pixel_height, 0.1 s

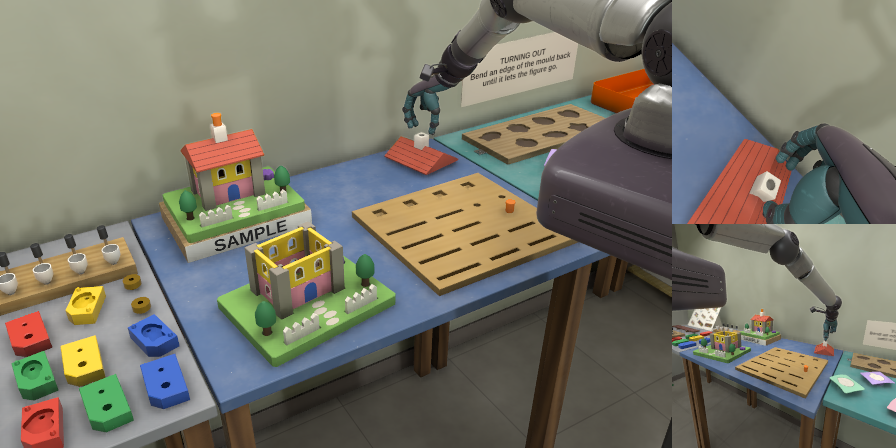R 180 592 1399, 0 100 0, -64 0 77, 45, tips 15 17 125, 24 77 125, 6 76 125, -10 41 65, -21 39 59. Base. Camera 671, -2 52 85, 100 4 0

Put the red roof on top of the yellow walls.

R421125079500500500499t500500500i501500500m500500500r500500500l500500500 B500500500
